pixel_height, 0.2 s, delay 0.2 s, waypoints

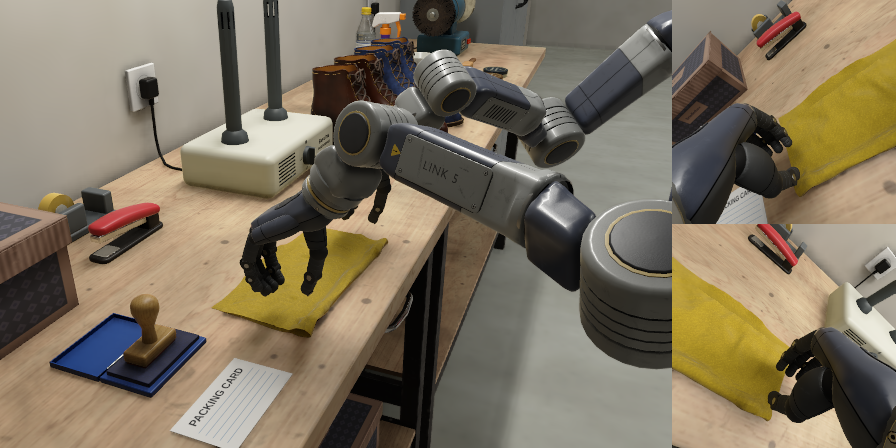R 36 404 885, 0 100 0, -91 0 41, 27, tips 15 26 124, 21 68 125, 4 68 125, -13 68 122, -28 70 109. L -56 405 681, 0 100 0, 92 0 -40, 27, tips 15 -26 124, 21 -68 126, 4 -68 125, -12 -68 122, -27 -70 109. Camera 466, 0 43 90, 100 0 0

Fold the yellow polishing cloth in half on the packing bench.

R361193093500499499501t500499500i500501500m500501500r500501500l500501500 L293258092500500500501t500501500i500499500m500499500r500499500l500499500
